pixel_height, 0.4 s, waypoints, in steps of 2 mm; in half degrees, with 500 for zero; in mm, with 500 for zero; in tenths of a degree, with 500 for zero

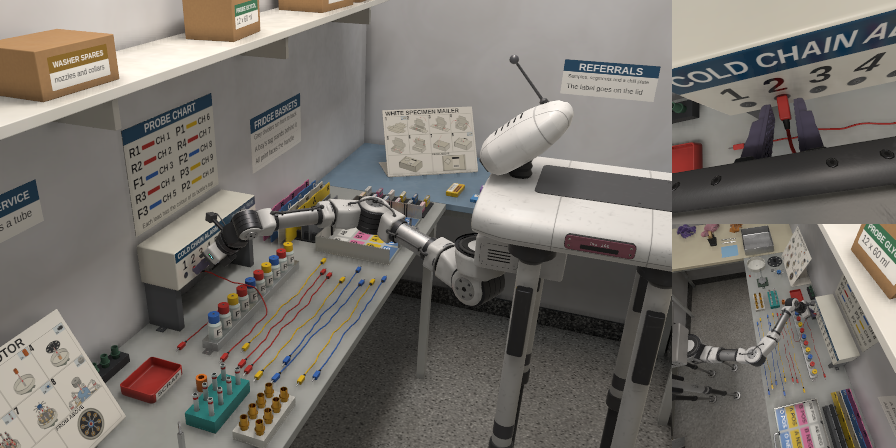R -376 904 1630, -65 71 27, 38 1 92, 23. Base. Camera 1934, 0 43 90, 100 0 0

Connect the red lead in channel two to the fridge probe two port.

R211253543474527497500 B500500500
